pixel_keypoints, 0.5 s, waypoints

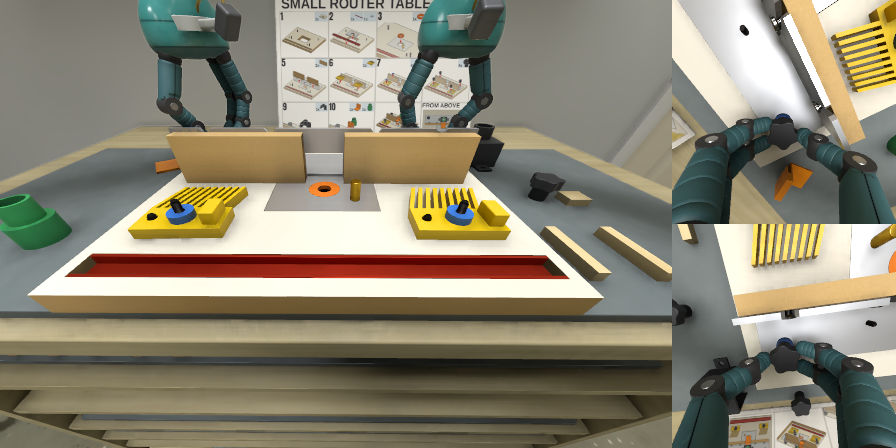R 141 -134 325, 0 79 62, -100 -6 7, 25, tips 0 -22 145, 12 21 146, -12 20 146. L -171 -134 326, 0 79 62, -54 51 -66, 25, tips 0 22 145, 12 -20 146, -12 -21 146. Base. Head 0 38. Camera 179, 0 -79 -62

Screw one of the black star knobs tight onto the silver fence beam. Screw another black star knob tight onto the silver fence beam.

R625195499615364485578358513t500497500i500502500m500502500 L349196502364367503400356498t500502500i500497500m500496500 B500500500
